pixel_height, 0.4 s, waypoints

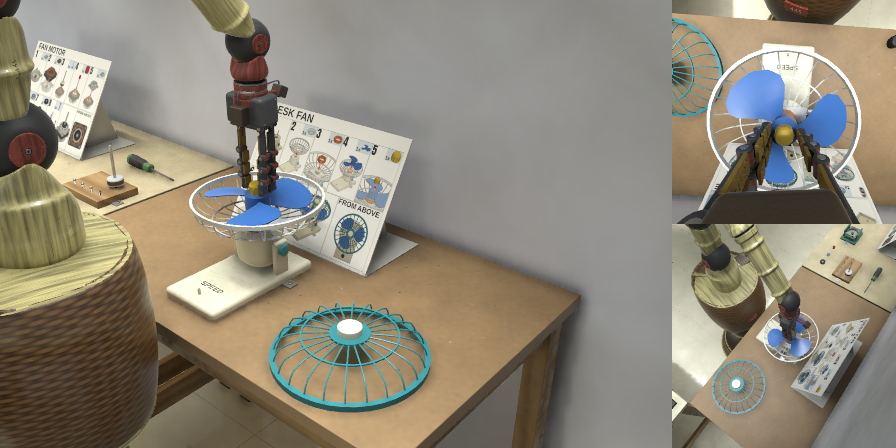R -161 569 1325, 0 100 0, -81 0 58, 41. Camera 779, 0 45 89, 100 0 0

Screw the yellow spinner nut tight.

R255179211500430500500
